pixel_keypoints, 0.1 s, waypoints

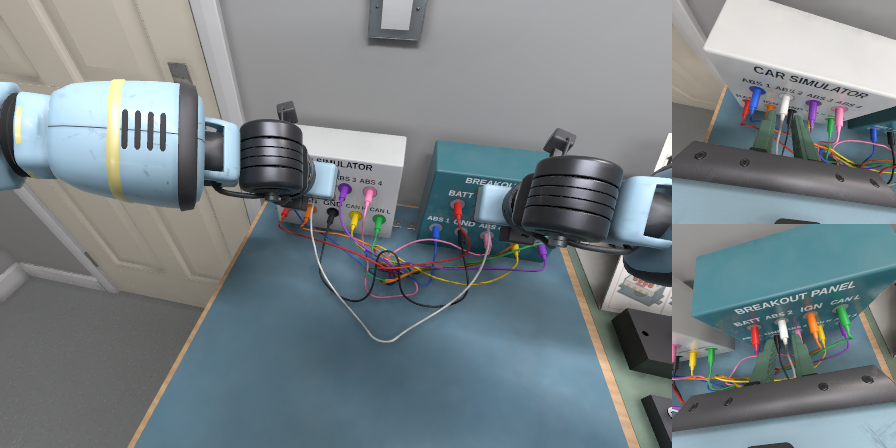R 256 -15 516, 15 4 99, 98 15 -15, 23. L -41 -61 561, 15 5 99, 98 15 -15, 23. Base. Head 0 46. Camera 514, 0 -70 -72

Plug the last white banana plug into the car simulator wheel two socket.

R694464448644475460673481460 L448423438483448451458443452
